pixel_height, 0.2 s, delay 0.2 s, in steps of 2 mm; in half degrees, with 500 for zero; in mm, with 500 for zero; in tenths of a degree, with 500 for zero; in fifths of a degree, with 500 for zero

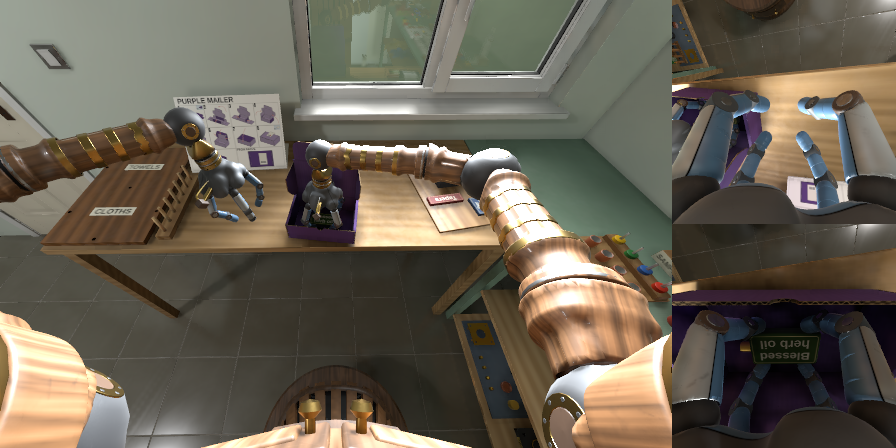R -42 712 574, 0 100 -1, -62 1 79, 77, tips 0 -49 178, 47 -2 178, -2 47 178, -48 2 178. L -282 586 511, 21 98 -2, -77 15 -62, 62, tips 0 41 179, 41 0 179, 0 -41 179, -41 0 179. Base. Head 0 52. Camera 1562, 0 79 61, 100 0 0

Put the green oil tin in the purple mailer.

R323220421500500500485t500507498i492506497m508490497r509493497 L245209488t500500500i500500500m500500500r500500500 B500500500 E499500
